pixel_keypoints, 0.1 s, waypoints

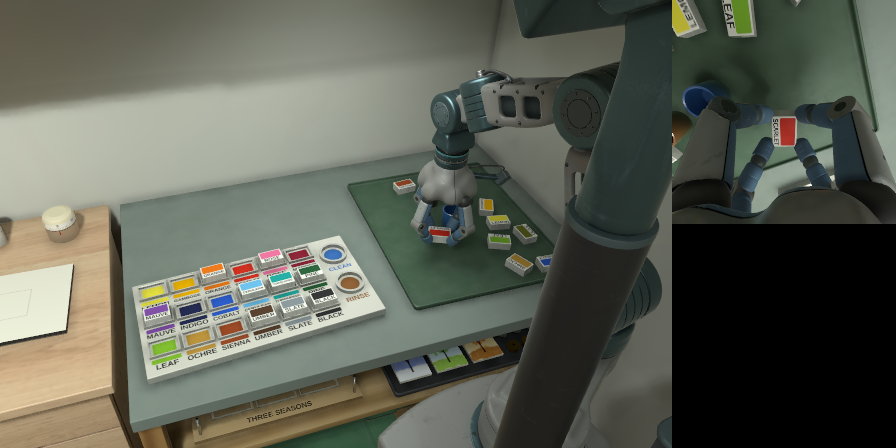R 206 12 1130, 0 78 62, -81 36 -46, 43, tips 0 -30 157, 31 0 157, 0 32 157, -30 0 157. Base. Camera 774, 0 -79 -62

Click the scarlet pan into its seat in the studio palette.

R570435491578510480553512501t500510496i483500493m500484494r517500493 B500500500
